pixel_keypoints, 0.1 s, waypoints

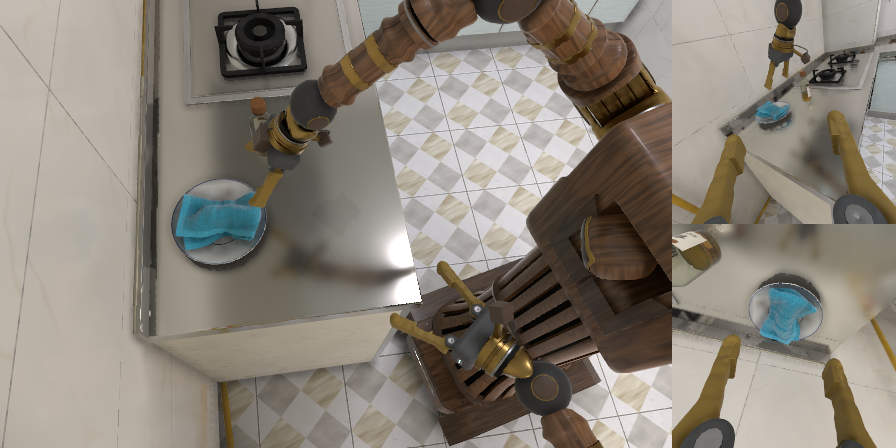R -144 -92 878, -53 41 74, 13 91 -40, 100. L 133 111 755, -72 -54 43, 69 -65 32, 100. Camera 964, 3 -41 -91

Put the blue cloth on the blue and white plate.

done
